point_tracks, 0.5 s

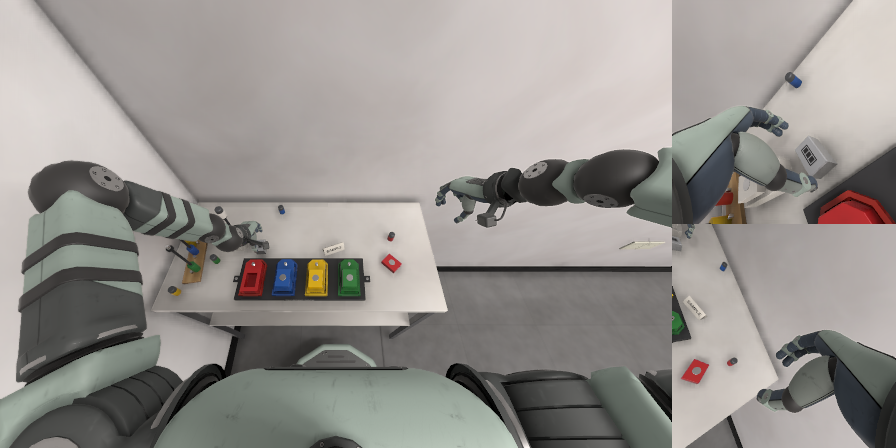R 270 -34 533, 0 56 83, -42 -76 50, 43, tips 13 11 104, 20 67 106, 6 67 105, -8 34 55. L -277 55 787, -1 56 83, 8 83 -55, 68, tips 13 1 104, 20 -79 105, 6 -79 106, -8 -33 55. Base. Head 0 56. Camera 1555, 0 -56 -83
0: (475.0, 171.2, 0.433)
1: (457.8, 218.9, 0.517)
2: (439.8, 199.5, 0.549)
3: (0.013, 0.011, 0.104)
4: (0.020, 0.067, 0.106)
5: (0.006, 0.067, 0.105)
6: (-0.008, 0.034, 0.055)
10: (244.9, 219.1, 0.687)
11: (254.6, 249.8, 0.762)
12: (257.5, 228.1, 0.811)
13: (0.013, 0.001, 0.104)
14: (0.020, -0.079, 0.105)
15: (0.006, -0.079, 0.106)
16: (-0.008, -0.033, 0.055)
base: (0.000, 0.000, 0.000)
head: (-0.002, 0.978)

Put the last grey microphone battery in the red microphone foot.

0: (474.9, 171.0, 0.434)
1: (457.8, 218.7, 0.518)
2: (439.8, 199.4, 0.550)
6: (-0.008, 0.034, 0.056)
10: (248.6, 226.2, 0.720)
11: (257.5, 253.5, 0.798)
12: (260.1, 235.1, 0.841)
13: (0.013, -0.012, 0.105)
14: (0.019, -0.073, 0.106)
15: (0.005, -0.073, 0.105)
16: (-0.008, -0.034, 0.055)
